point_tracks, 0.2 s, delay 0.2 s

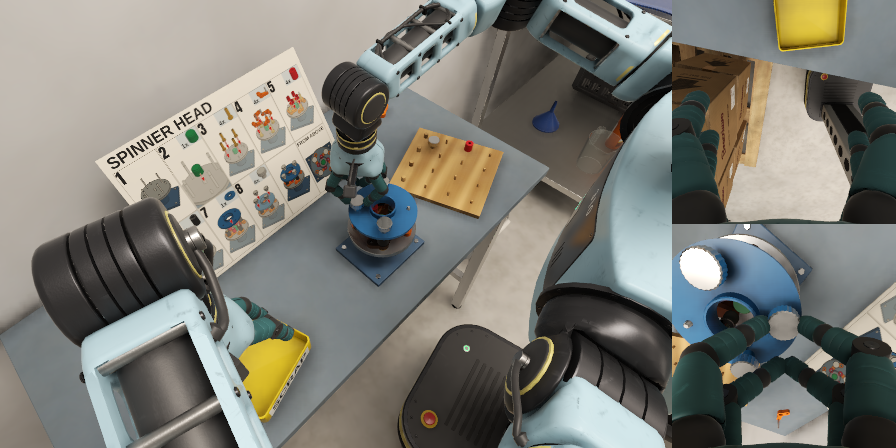R 40 -59 735, 7 49 87, -99 -9 13, 18, tips 19 -17 130, 19 17 130, -19 6 127, -19 -5 127. L -107 151 416, 5 56 82, 57 -69 44, 112, tips 19 66 131, 19 -66 131, -19 -66 131, -19 66 131. Base. Camera 739, -5 -56 -82
0: (355.9, 145.1, 0.631)
1: (368.1, 190.5, 0.733)
2: (346.7, 188.8, 0.738)
3: (0.019, -0.017, 0.130)
4: (0.019, 0.017, 0.130)
5: (-0.019, 0.006, 0.127)
6: (-0.019, -0.005, 0.127)
10: (187.4, 332.4, 0.317)
11: (270.8, 321.5, 0.445)
12: (180.4, 434.0, 0.387)
13: (0.019, 0.066, 0.131)
14: (0.019, -0.066, 0.131)
15: (-0.019, -0.066, 0.131)
16: (-0.019, 0.066, 0.131)
base: (0.000, 0.000, 0.000)

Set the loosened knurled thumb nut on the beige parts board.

0: (350.5, 147.3, 0.629)
1: (350.2, 189.2, 0.736)
2: (343.5, 198.4, 0.725)
3: (0.019, -0.001, 0.123)
4: (0.019, -0.006, 0.119)
5: (-0.019, -0.006, 0.120)
6: (-0.019, 0.008, 0.120)
10: (187.5, 332.4, 0.317)
11: (270.8, 321.5, 0.445)
12: (180.4, 434.1, 0.387)
